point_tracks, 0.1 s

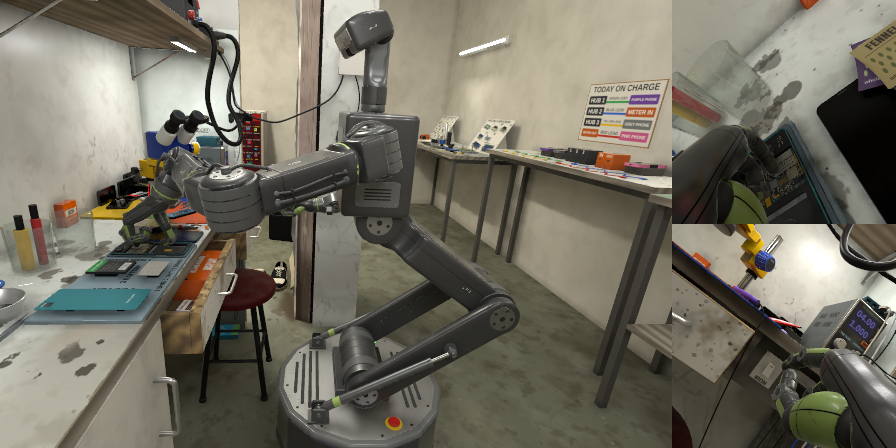R -216 -22 1479, -74 66 11, -66 -68 -31, 0, tips 33 78 95, 29 110 121, 6 40 64, -10 38 59, -22 38 54. L -438 56 874, 1 95 31, 100 -4 9, 28, tips 16 -17 107, 16 -77 108, 6 -44 74, -10 -40 66, -22 -39 59. Base. Camera 1071, 5 -95 -30
0: (303.0, 197.3, 1.466)
1: (282.9, 219.1, 1.482)
2: (279.4, 215.7, 1.476)
3: (0.033, 0.078, 0.095)
4: (0.029, 0.110, 0.121)
5: (0.006, 0.040, 0.064)
6: (-0.010, 0.038, 0.059)
7: (-0.022, 0.038, 0.054)
10: (140.8, 197.4, 0.837)
11: (160.2, 246.3, 0.876)
12: (139.0, 247.2, 0.872)
13: (0.016, -0.017, 0.107)
14: (0.016, -0.077, 0.108)
15: (0.006, -0.044, 0.074)
16: (-0.010, -0.040, 0.066)
17: (-0.022, -0.039, 0.059)
base: (0.000, 0.000, 0.000)

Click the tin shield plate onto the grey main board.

4: (0.029, 0.110, 0.122)
5: (0.005, 0.040, 0.065)
6: (-0.010, 0.038, 0.058)
10: (143.3, 190.5, 0.821)
11: (160.0, 241.3, 0.860)
12: (137.5, 240.9, 0.855)
13: (0.016, -0.016, 0.107)
14: (0.015, -0.079, 0.108)
17: (-0.021, -0.039, 0.059)
